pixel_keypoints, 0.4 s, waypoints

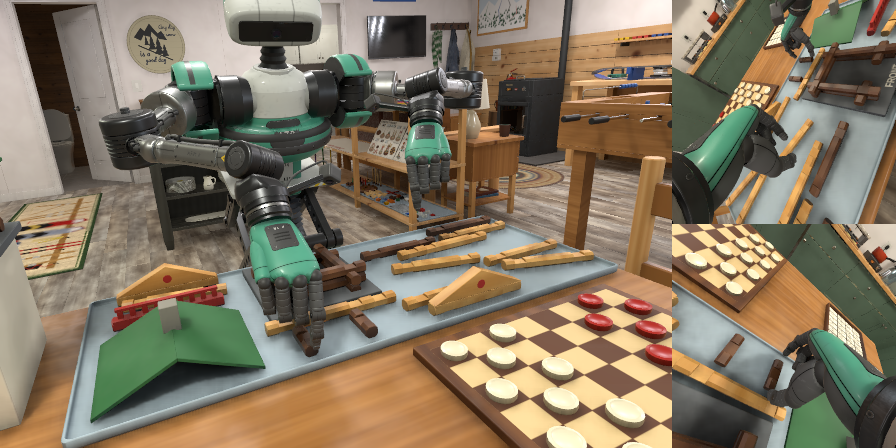R -41 128 564, 7 94 33, 40 27 -88, 41, tips 15 8 125, 15 85 126, 7 44 74, -10 40 66, -21 39 59. L 148 -44 792, 7 95 31, 19 -32 93, 13, tips 15 -27 124, 15 -67 125, 7 -43 74, -10 -40 66, -21 -40 59. Base. Camera 340, -6 -95 -32

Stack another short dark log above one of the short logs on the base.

R458519498459632502476668495t501498500i500502500m500500499r500500500l500500500 L580363499580460497580466503t500500500i500500500m500500499r500500500l500500500 B500500500
